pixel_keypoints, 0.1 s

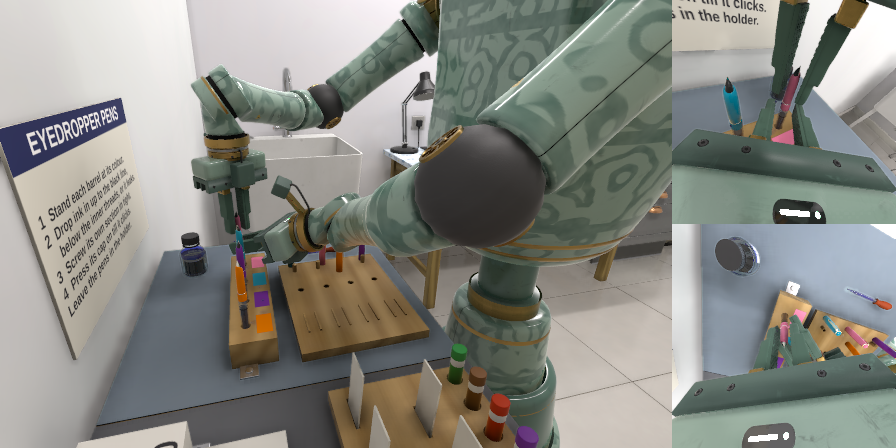R -171 0 641, 0 92 39, 68 -29 67, 17. L -164 35 652, -87 17 46, 38 -37 85, 25. Base. Camera 367, 0 -92 -39

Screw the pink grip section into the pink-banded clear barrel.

R393397500391505497411494503 L463511501415519504398537497
